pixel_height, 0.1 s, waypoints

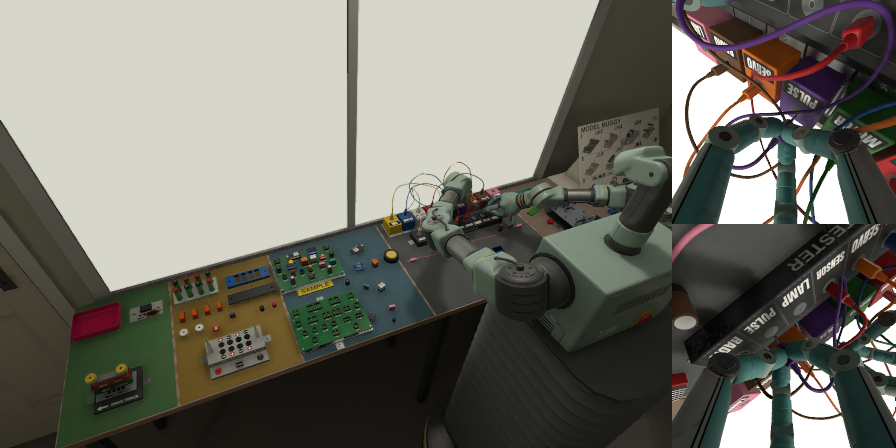R 583 1033 1213, -49 69 54, -57 -71 40, 3, tips 0 -5 143, 12 3 145, -10 2 146. L 473 1007 1270, 28 71 64, -28 70 -66, 3, tips 0 6 143, 11 -3 145, -11 -3 145. Base. Camera 1099, -1 67 74, 100 2 0

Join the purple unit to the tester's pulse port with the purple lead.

R487208067499500499497t500505497i483494491m517493490 L457197084500500499497t500494497i485505491m515505492 B500500500
